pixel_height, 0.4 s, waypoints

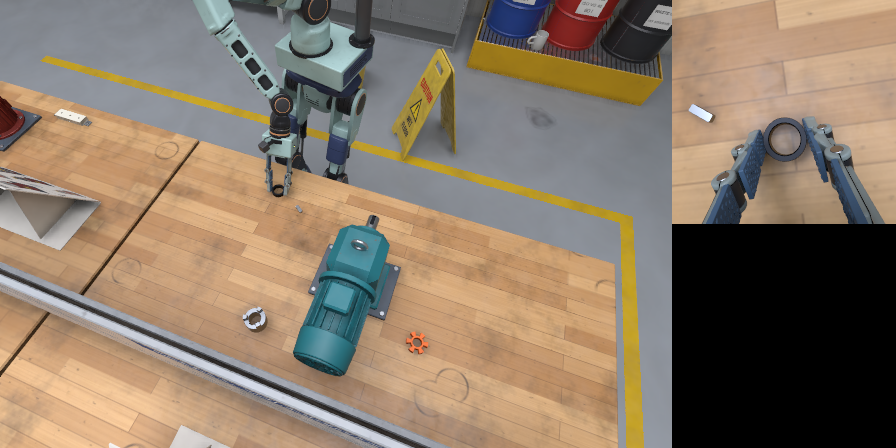R -191 992 746, -11 90 -42, -97 -1 24, 44. Base. Camera 1018, 0 86 52, 100 0 0

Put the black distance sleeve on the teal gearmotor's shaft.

R277185027500500500488 B500500500
